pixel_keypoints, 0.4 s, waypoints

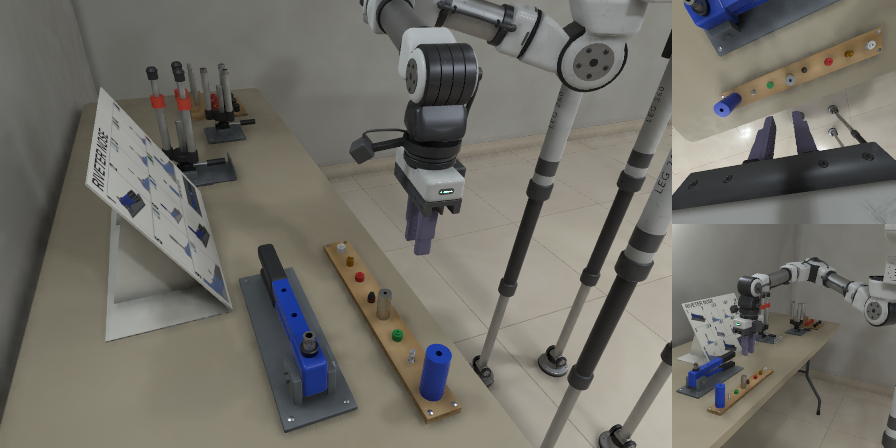R 113 20 626, -2 83 56, -22 -55 81, 24. Base. Camera 1293, 2 -84 -55

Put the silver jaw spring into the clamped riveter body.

R609505443602636446588601450
